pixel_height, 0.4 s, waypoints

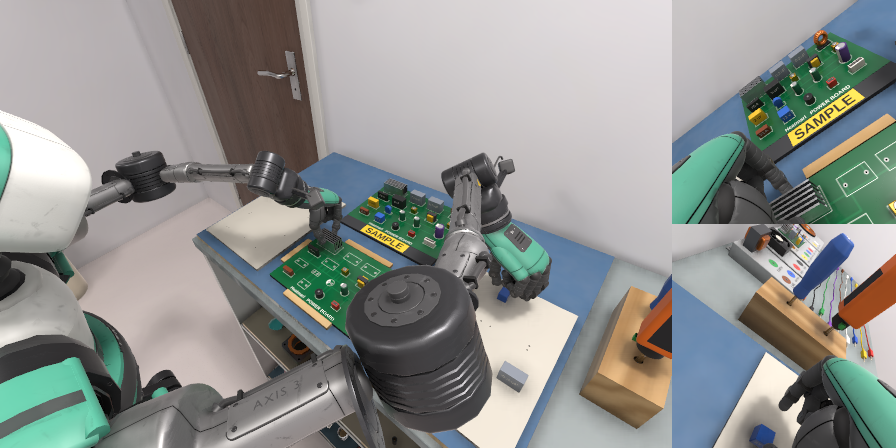R 259 490 375, 0 100 -1, 71 0 -70, 21, tips 15 21 124, 15 71 125, 7 44 74, -10 40 66, -21 39 59. L -64 495 555, 2 100 -6, -69 -2 -72, 13, tips 15 -24 125, 16 -60 126, 6 -45 63, -10 -43 55, -22 -42 51. Base. Camera 551, -6 64 76, 100 10 0

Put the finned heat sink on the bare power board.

R511286060500500500501t500500500i500500500m500500500r500500500l500500500 L328232059500500498487t502482496i502516495m500500500r500501500l500500500 B500500500
